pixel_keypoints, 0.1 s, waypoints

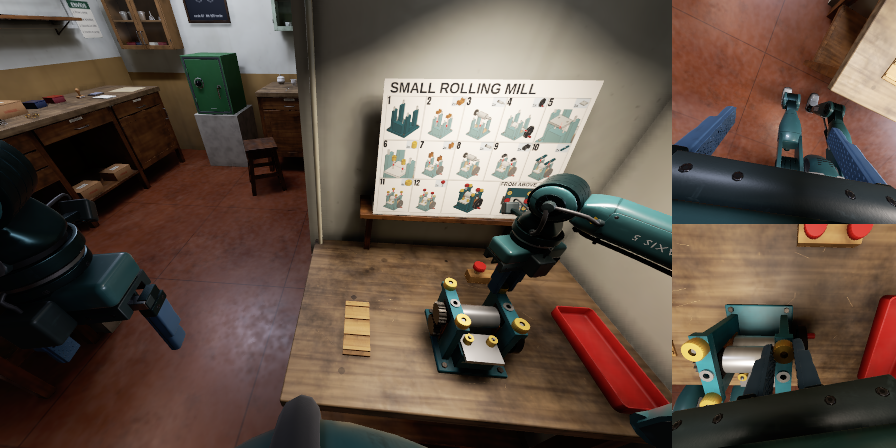R 336 124 508, 0 79 62, 99 -10 12, 22. L -251 138 292, 0 79 61, 99 -8 9, 110. Base. Camera 559, 0 -79 -61

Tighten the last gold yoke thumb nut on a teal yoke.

R691524497658588508669592487 L214573496344666500225686499 B500500500
